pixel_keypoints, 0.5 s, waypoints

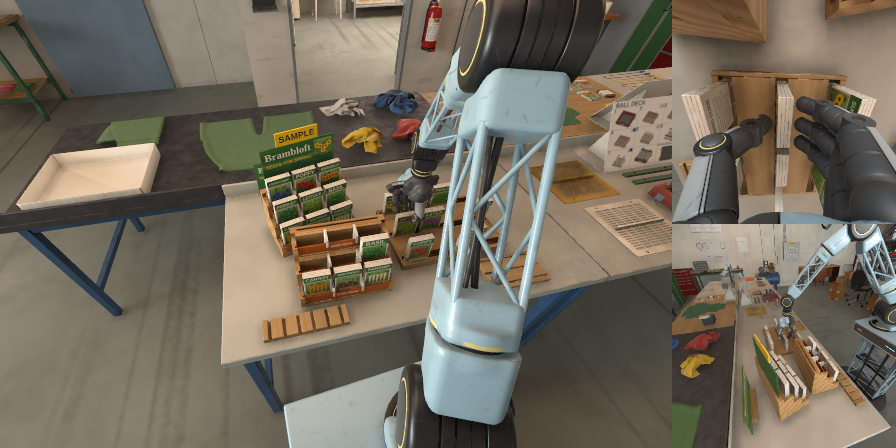R 245 -38 1026, -2 63 78, -24 -76 61, 30, tips 0 -28 176, 30 24 178, 0 24 178, -30 26 178. Base. Camera 858, 0 -68 -73

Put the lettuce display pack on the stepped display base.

R578447510572491514568480504t500509500i500491500m500491500r500492500 B500500500
